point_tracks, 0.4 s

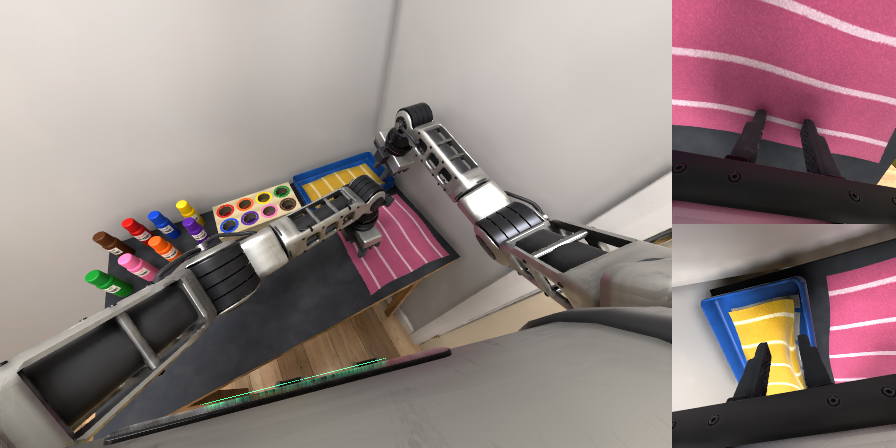R 135 -162 677, -15 28 95, 41 89 -20, 31. L 58 61 615, 0 57 82, 43 74 -52, 40. Base. Head -12 55. Camera 1312, 0 -57 -82
0: (395.6, 145.3, 0.563)
1: (375.8, 162.4, 0.682)
2: (383.5, 176.7, 0.672)
10: (360.4, 219.7, 0.517)
11: (361.5, 254.1, 0.600)
12: (351.1, 236.9, 0.631)
base: (0.000, 0.000, 0.000)
head: (-0.208, 0.960)

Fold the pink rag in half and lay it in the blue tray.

10: (360.0, 220.5, 0.520)
11: (361.0, 254.1, 0.604)
12: (351.3, 238.1, 0.633)
head: (-0.209, 0.960)
